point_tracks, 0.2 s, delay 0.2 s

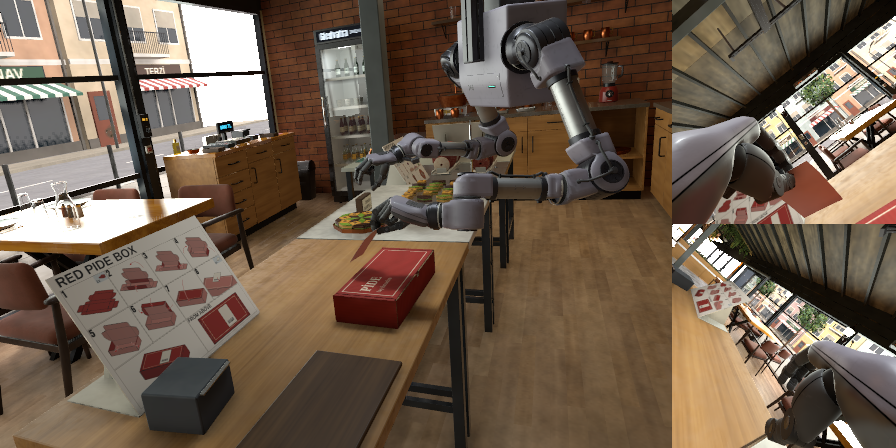R 108 -140 1697, -43 88 20, -85 -33 -41, 45, tips 15 17 124, 23 76 125, 5 77 125, -11 40 66, -27 37 59. L 108 10 1207, -65 58 49, 65 76 -4, 0, tips 15 -40 124, 21 -52 125, 5 -54 125, -12 -42 57, -28 -40 52. Base. Camera 1339, -11 -96 -27
0: (381.4, 152.0, 1.674)
1: (373.4, 186.4, 1.711)
2: (358.1, 179.7, 1.684)
3: (0.015, 0.017, 0.124)
4: (0.023, 0.076, 0.125)
5: (0.005, 0.077, 0.125)
6: (-0.011, 0.040, 0.066)
7: (-0.027, 0.037, 0.059)
10: (413.5, 197.7, 1.148)
11: (381.0, 229.9, 1.207)
12: (375.8, 223.8, 1.208)
13: (0.015, -0.040, 0.124)
14: (0.021, -0.052, 0.125)
15: (0.005, -0.054, 0.125)
16: (-0.012, -0.042, 0.057)
17: (-0.028, -0.040, 0.052)
base: (0.000, 0.000, 0.000)

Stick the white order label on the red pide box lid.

0: (381.3, 152.0, 1.674)
1: (373.4, 186.4, 1.711)
2: (358.1, 179.7, 1.684)
10: (419.2, 196.1, 1.159)
11: (386.9, 227.8, 1.220)
12: (381.8, 221.7, 1.221)
13: (0.016, -0.046, 0.122)
14: (0.021, -0.047, 0.123)
15: (0.005, -0.052, 0.123)
17: (-0.027, -0.040, 0.052)
